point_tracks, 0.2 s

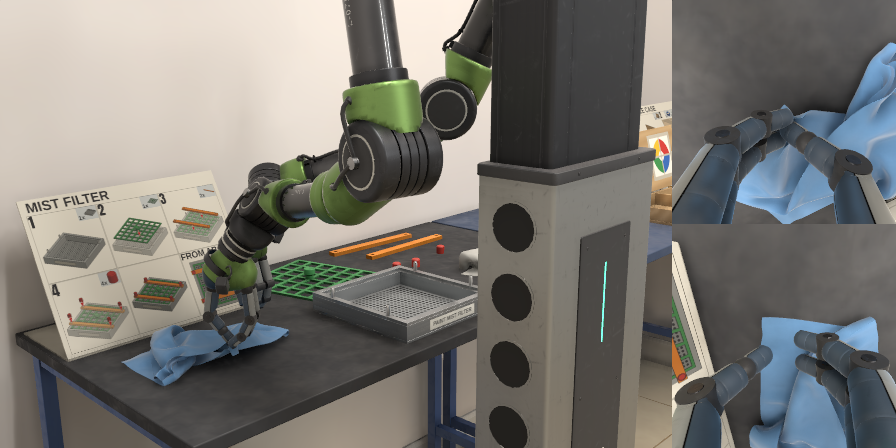R -166 145 1555, 3 97 24, 72 14 -68, 19, tips 0 -19 145, 12 17 147, -12 17 147. L -171 189 1360, 3 97 23, -99 0 13, 0, tips 0 5 145, 12 -1 146, -12 -4 147. Base. Camera 559, -3 -97 -24
0: (244.9, 238.4, 1.526)
1: (241.8, 297.0, 1.568)
2: (254.9, 301.2, 1.542)
3: (0.000, -0.019, 0.145)
4: (0.012, 0.017, 0.147)
5: (-0.012, 0.017, 0.147)
10: (228.6, 267.1, 1.332)
11: (226.9, 335.8, 1.361)
12: (238.6, 336.0, 1.358)
13: (0.000, 0.005, 0.145)
14: (0.012, -0.001, 0.146)
15: (-0.012, -0.004, 0.147)
base: (0.000, 0.000, 0.000)

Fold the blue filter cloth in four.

0: (245.7, 239.6, 1.526)
1: (242.5, 297.4, 1.572)
2: (255.8, 303.1, 1.537)
3: (0.000, -0.022, 0.146)
4: (0.012, 0.021, 0.147)
5: (-0.012, 0.021, 0.147)
10: (228.7, 267.1, 1.332)
11: (227.0, 335.8, 1.361)
12: (238.7, 336.0, 1.358)
13: (0.000, -0.019, 0.130)
14: (0.012, 0.016, 0.136)
15: (-0.012, 0.015, 0.136)
